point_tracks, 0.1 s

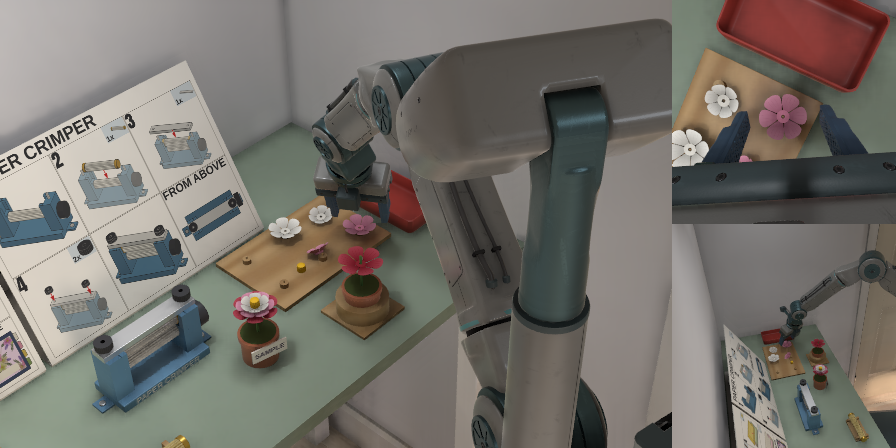R 38 -21 1787, 13 49 86, 97 12 -21, 70. Camera 1158, -4 -78 -62
0: (350.2, 170.0, 1.684)
1: (331.5, 206.7, 1.797)
2: (386.6, 213.5, 1.777)

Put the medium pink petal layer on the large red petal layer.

0: (350.1, 171.2, 1.685)
1: (331.5, 207.7, 1.798)
2: (386.5, 214.5, 1.779)
